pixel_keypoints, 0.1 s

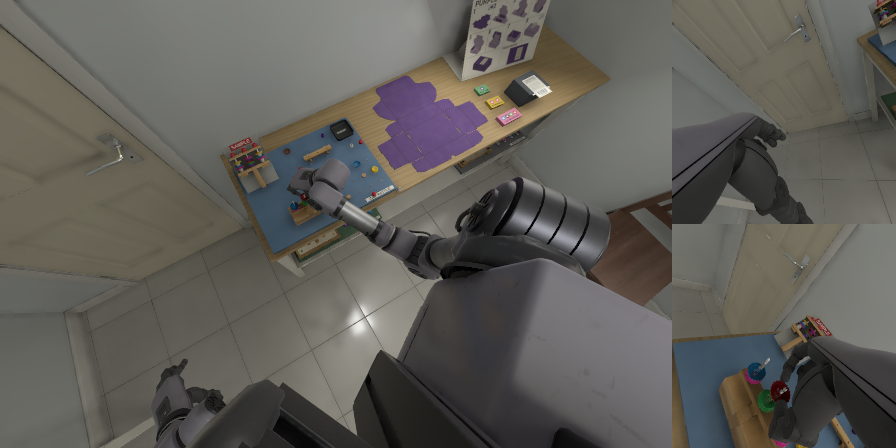R -108 -97 827, 0 31 95, -89 -43 14, 13, tips 16 26 108, 22 64 110, 5 43 69, -12 41 61, -27 39 55. L -347 392 602, 0 32 95, 86 49 -16, 96, tips 15 12 123, 26 -105 124, 5 -106 125, -16 -106 122, -40 -102 103. Base. Camera 1710, 0 -32 -95

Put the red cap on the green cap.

R464435523471462521466458519t500502499i500497499m500500500r500500501l500499501 B500500500
